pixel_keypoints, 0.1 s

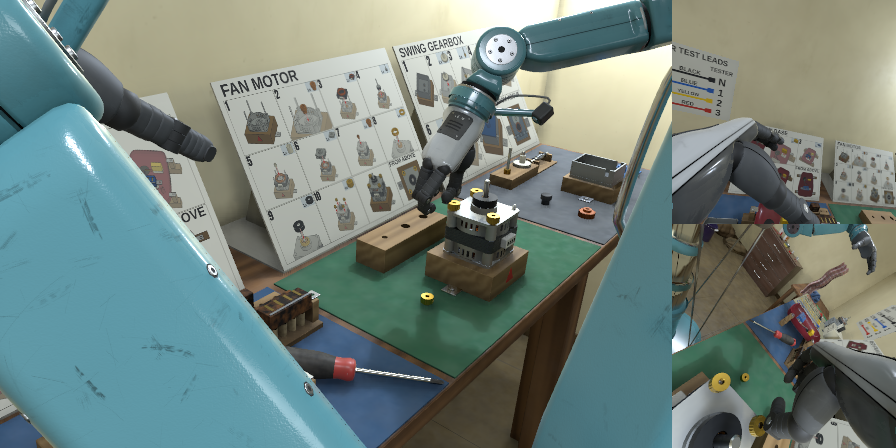R 138 -21 883, -14 84 53, -63 34 -70, 15, tips 18 26 106, 17 68 108, 7 44 74. L -133 -63 382, 32 11 94, 89 32 -33, 96, tips 15 12 123, 21 -106 124, 4 -106 125. Base. Camera 484, 2 -90 -43

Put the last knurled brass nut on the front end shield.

R612380483607495482585503486t500500500i500500499m500500500 L119231500 B500500500
